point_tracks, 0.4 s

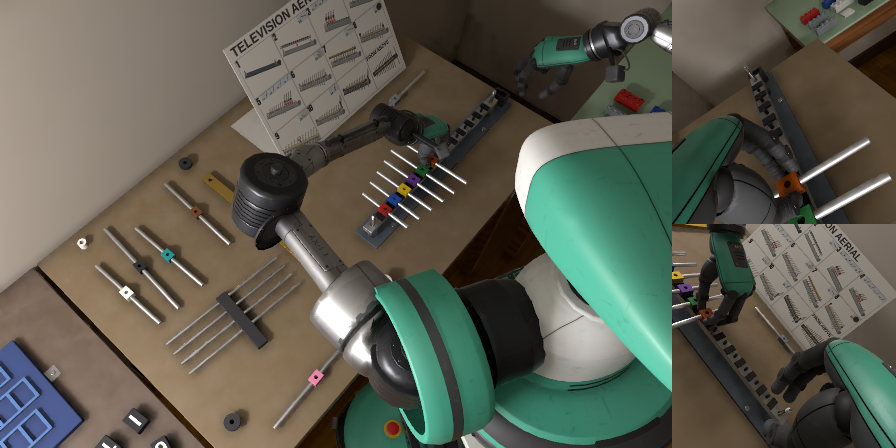R 400 -269 1118, -8 46 88, -94 -33 9, 24, tips 15 28 124, 24 67 125, 6 66 125, -10 40 66, -21 39 60. L 206 -141 1185, 13 53 84, -67 67 -32, 16, tips 15 -32 124, 24 -63 126, 7 -62 125, -10 -42 56, -22 -42 51. Base. Camera 1835, 0 -48 -87
0: (559.2, 44.9, 1.012)
1: (543.9, 92.7, 1.116)
2: (522.8, 86.0, 1.120)
3: (0.015, 0.028, 0.124)
4: (0.024, 0.067, 0.125)
5: (0.006, 0.066, 0.125)
6: (-0.010, 0.040, 0.066)
7: (-0.021, 0.039, 0.060)
10: (432.4, 118.4, 1.085)
11: (426.3, 162.4, 1.180)
12: (436.6, 151.9, 1.191)
13: (0.015, -0.032, 0.124)
14: (0.024, -0.063, 0.126)
15: (0.007, -0.062, 0.125)
16: (-0.010, -0.042, 0.056)
17: (-0.022, -0.042, 0.051)
base: (0.000, 0.000, 0.000)

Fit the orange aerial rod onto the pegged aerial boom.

0: (559.0, 44.8, 1.012)
1: (543.7, 92.6, 1.116)
2: (522.7, 86.0, 1.120)
3: (0.015, 0.029, 0.124)
10: (433.2, 115.4, 1.076)
11: (426.0, 161.3, 1.169)
12: (438.6, 148.4, 1.183)
13: (0.015, -0.027, 0.124)
14: (0.024, -0.066, 0.126)
15: (0.007, -0.065, 0.125)
16: (-0.010, -0.042, 0.057)
